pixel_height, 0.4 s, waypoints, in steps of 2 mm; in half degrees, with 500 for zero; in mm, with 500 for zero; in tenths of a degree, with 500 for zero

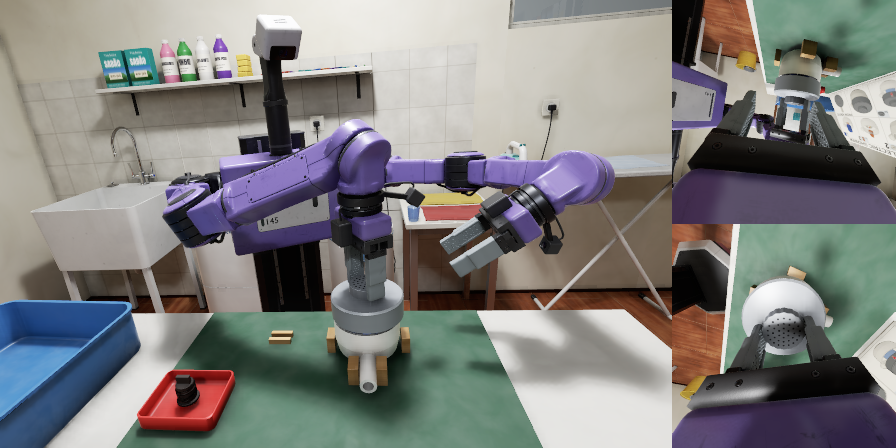R 27 284 507, 0 100 0, 43 0 -90, 54. L 179 258 535, -82 57 7, -9 0 -100, 75. Base. Camera 1281, -2 33 94, 100 7 0

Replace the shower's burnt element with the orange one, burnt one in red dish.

R365283497500500500490 L454254512
